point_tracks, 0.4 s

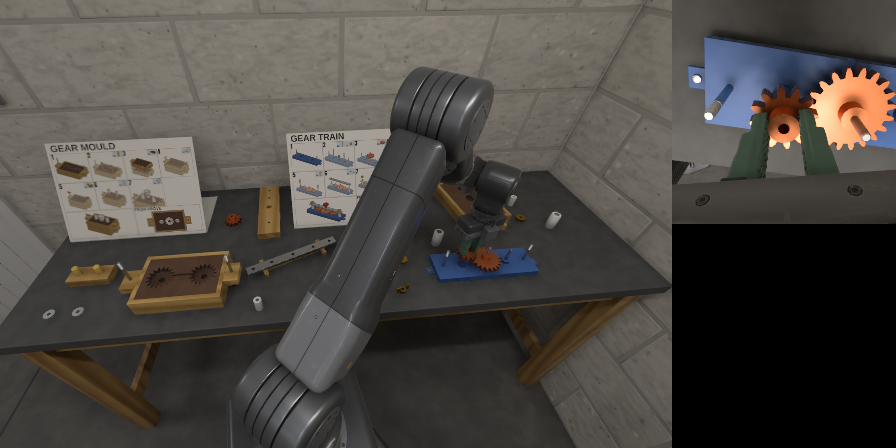R 363 68 830, 0 73 68, 94 -23 25, 23. Base. Camera 705, 0 -73 -69
0: (482.6, 215.1, 0.748)
1: (461.4, 250.0, 0.825)
2: (474.5, 246.1, 0.835)
base: (0.000, 0.000, 0.000)

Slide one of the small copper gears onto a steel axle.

0: (480.8, 218.8, 0.756)
1: (463.5, 252.0, 0.835)
2: (469.5, 250.1, 0.840)
